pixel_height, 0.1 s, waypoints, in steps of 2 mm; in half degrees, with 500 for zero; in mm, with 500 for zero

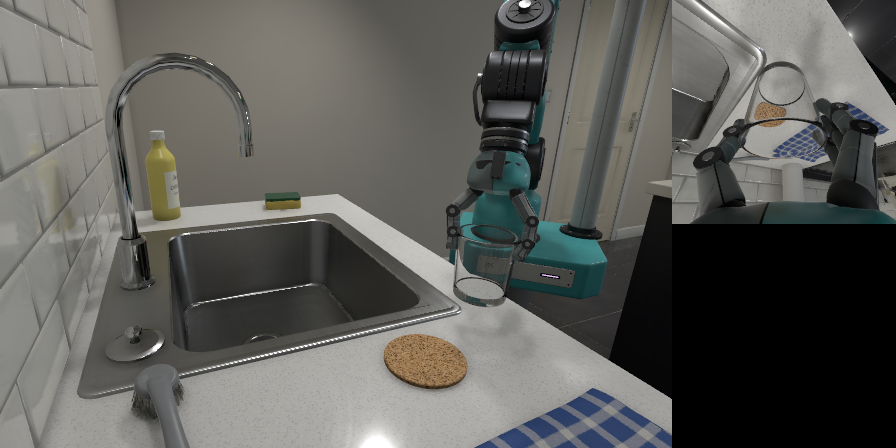R 207 198 509, -14 94 -31, 91 0 -42, 72, tips 0 -45 122, 19 38 123, 0 42 123, -19 38 123. Camera 1226, 0 32 95, 100 -2 0

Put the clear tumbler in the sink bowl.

R431239513500518500485t500518499i500490500m500488500r500489499
